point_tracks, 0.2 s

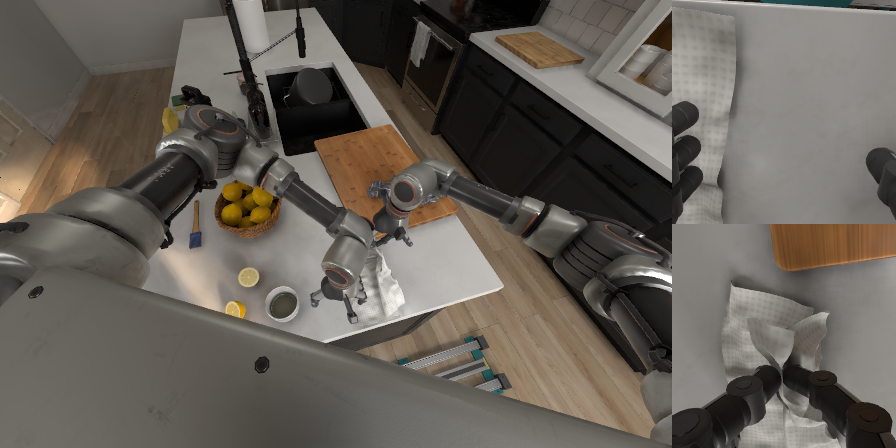R 118 54 710, -20 59 78, 94 -10 32, 0, tips 0 -11 146, 23 95 135, 0 6 148, -23 99 133. L 4 204 677, -5 56 83, -97 17 -18, 106, tips 0 63 145, 23 -60 146, 0 -61 147, -23 -61 147. Base. Head 15 56. Camera 723, 0 -56 -83
0: (391.7, 216.2, 0.617)
1: (372.7, 242.1, 0.707)
2: (378.8, 241.2, 0.714)
3: (0.000, -0.011, 0.146)
4: (0.023, 0.095, 0.135)
5: (0.000, 0.006, 0.148)
6: (-0.023, 0.099, 0.133)
10: (339.4, 281.1, 0.578)
11: (313.9, 302.2, 0.666)
12: (358.1, 292.0, 0.688)
13: (0.000, 0.063, 0.145)
14: (0.023, -0.060, 0.146)
15: (0.000, -0.061, 0.147)
16: (-0.023, -0.061, 0.147)
base: (0.000, 0.000, 0.000)
head: (0.260, 0.979)

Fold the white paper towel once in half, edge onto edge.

0: (391.6, 216.3, 0.617)
1: (372.6, 242.1, 0.707)
2: (378.8, 241.3, 0.714)
3: (0.000, -0.006, 0.144)
5: (0.000, -0.001, 0.145)
10: (341.6, 291.7, 0.571)
11: (315.5, 311.6, 0.659)
12: (360.2, 301.1, 0.681)
13: (0.000, 0.062, 0.145)
14: (0.023, -0.060, 0.147)
16: (-0.023, -0.060, 0.146)
